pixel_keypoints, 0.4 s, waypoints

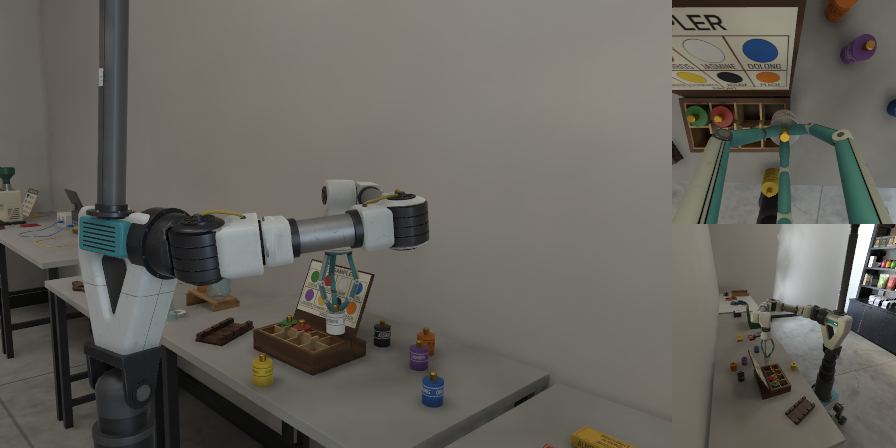R 1 214 1501, -1 99 15, 24 15 -96, 11, tips 0 -10 199, 10 6 199, -11 8 199. Base. Camera 610, 1 -99 -16

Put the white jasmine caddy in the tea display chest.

R480545535479607531481610539t500516494i480489491m520488491 B500500500
